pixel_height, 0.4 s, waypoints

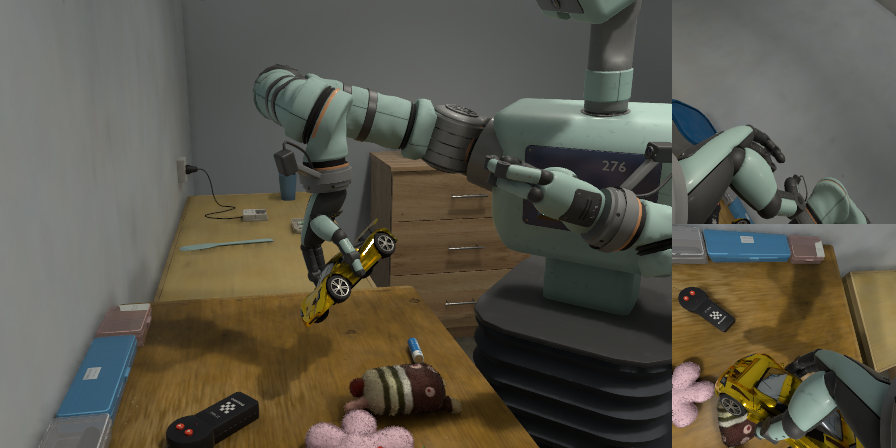R 8 263 668, 46 74 -50, -44 67 59, 56, tips 12 4 105, 18 73 105, 3 72 105. L 158 100 591, -72 -30 63, 61 14 78, 13, tips 14 -20 90, 15 -55 90, 5 -37 62. Camera 397, 0 27 96, 100 0 0

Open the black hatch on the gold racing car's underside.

R389268154488505450485t505552484i499463490m500477494 L494172283463517500501t501499501i500498501m500500501
